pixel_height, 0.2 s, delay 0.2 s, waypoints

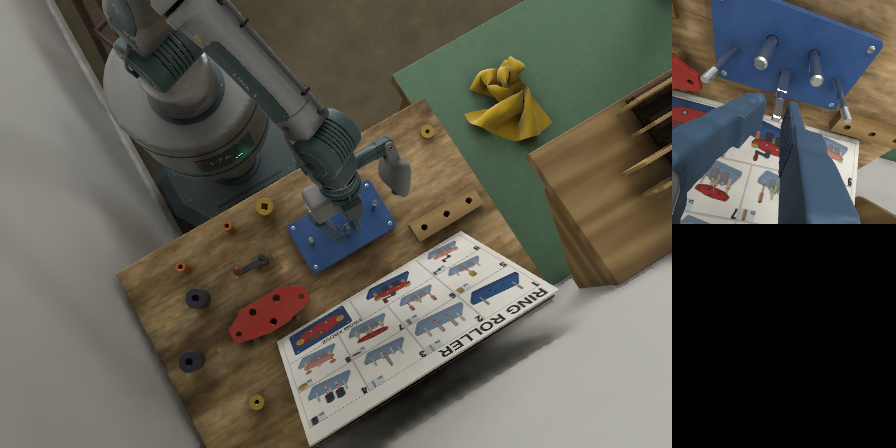R 28 931 163, 17 94 -30, 86 1 51, 20. Camera 1033, 0 98 18, 100 0 0

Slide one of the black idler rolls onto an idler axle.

R343228132500500500500
